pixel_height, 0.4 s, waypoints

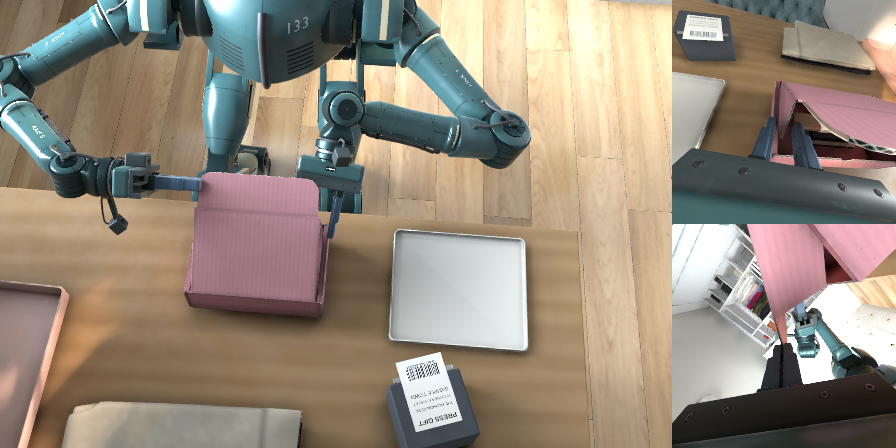R -226 1138 638, 100 -1 -8, 6 81 58, 2. L -17 1216 594, -17 56 -81, -98 -2 20, 24. Base. Camera 1315, 1 90 45, 100 -1 0

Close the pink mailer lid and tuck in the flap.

R194184176498500501498 L336214112504552501500
